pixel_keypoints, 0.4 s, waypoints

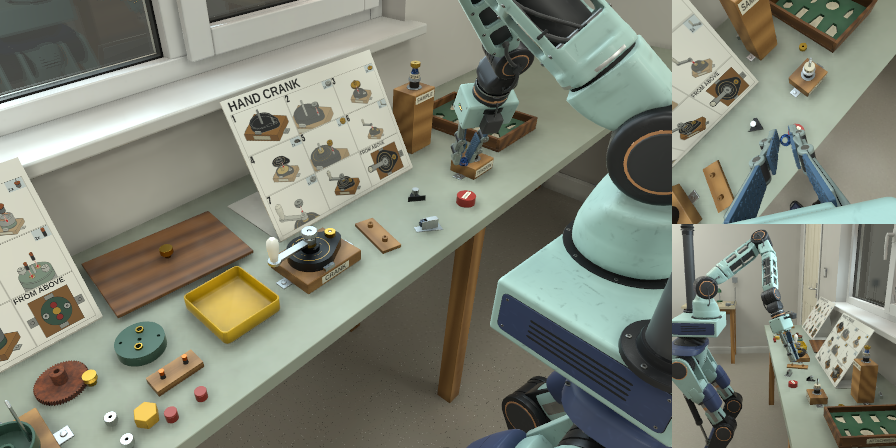R 267 -146 1128, -4 48 87, 98 -14 13, 19. Camera 1418, -3 -81 -58

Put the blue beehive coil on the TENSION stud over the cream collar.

R657294586637351581651349577
